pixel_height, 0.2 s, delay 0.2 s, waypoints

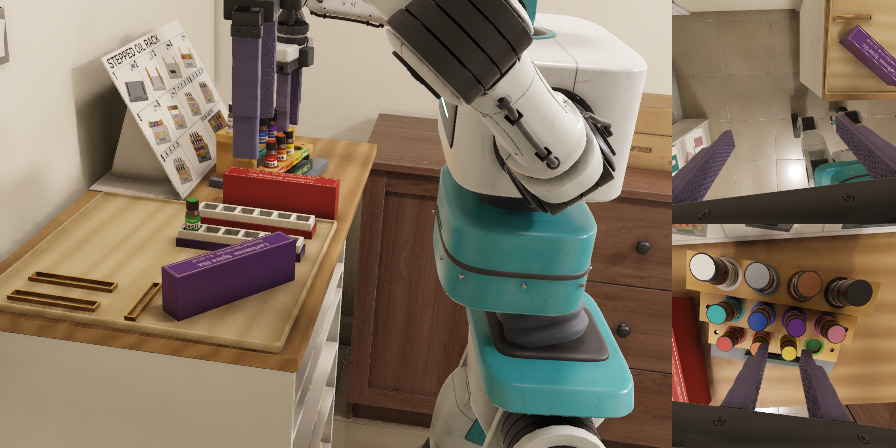R -69 509 1638, 0 100 0, 35 0 94, 40. L -69 263 830, 0 100 0, 4 0 100, 128. Base. Camera 631, 2 41 91, 100 -6 0

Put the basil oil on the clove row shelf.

R259125146500501500499 L254124368
